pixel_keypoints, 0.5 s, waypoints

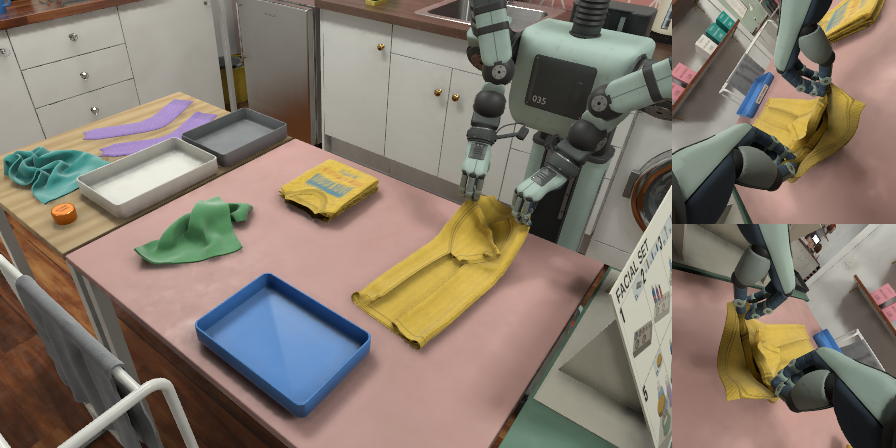R 312 -66 1160, 0 81 59, -38 55 -75, 0, tips 13 43 100, 19 47 104, 4 48 104, -10 43 102. L 398 -16 1092, -1 80 59, 92 -23 32, 0, tips 13 -37 102, 17 -48 105, 3 -47 104, -10 -43 102. Base. Camera 1534, 0 -81 -59

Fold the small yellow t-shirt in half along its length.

R651356481t502510495i499490496m500495498r500500500 L704385480695459482687463482t502485493i500514495m501503499r500499500 B500500500
